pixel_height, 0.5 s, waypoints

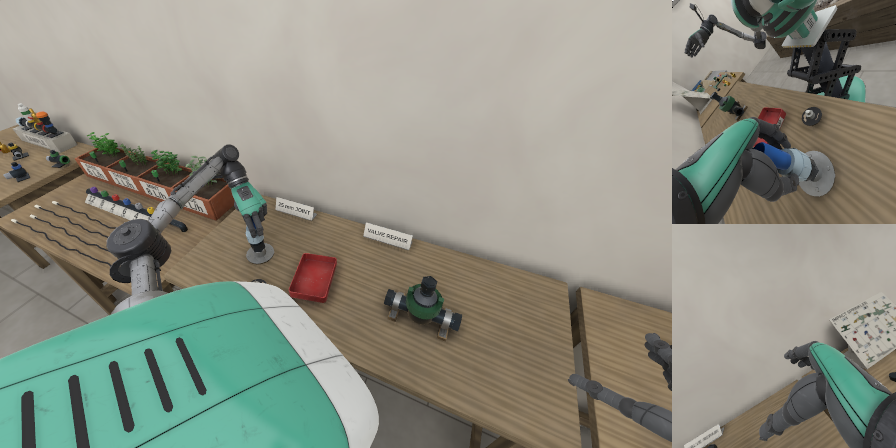R 367 433 175, -19 37 91, 91 -28 31, 96, tips 15 -12 123, 21 106 124, 4 106 125, -13 107 122, -28 104 102. L -276 631 670, 1 100 0, -58 0 81, 38, tips 15 -20 124, 24 -72 125, 6 -73 125, -10 -43 56, -22 -42 51. Base. Camera 748, -2 68 73, 100 4 0

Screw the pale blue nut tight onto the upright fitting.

R617362315 L252227117500500500514t499507500i500493500m500493500r500502506l501502505 B500500500
